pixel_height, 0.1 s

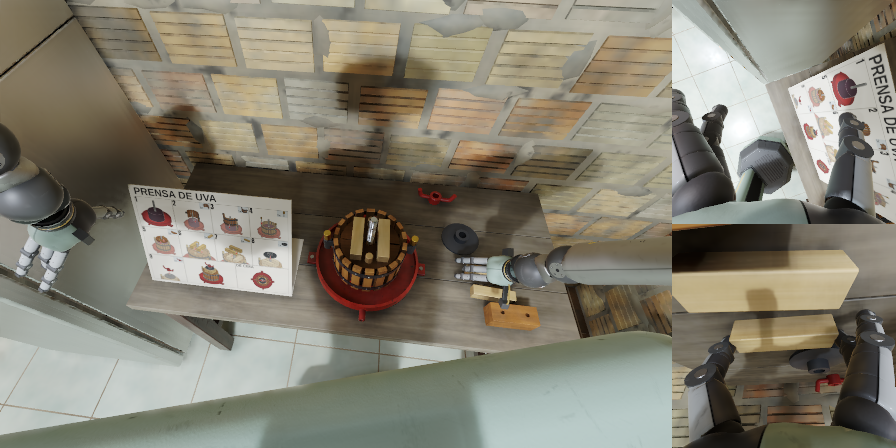R 445 840 377, 5 92 40, -99 0 12, 109, tips 0 -65 145, 23 84 143, 0 62 147, -23 85 142. L -499 537 310, -36 91 21, 51 0 86, 126, tips 0 76 145, 23 -102 129, 0 -74 146, -23 -101 130. Base. Camera 870, 0 84 54, 100 0 0

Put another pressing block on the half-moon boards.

R487270029500500500485t500531501i500498501m500454497r500497502 L084238332t500500500i500500500m500499500r500499499 B500500500
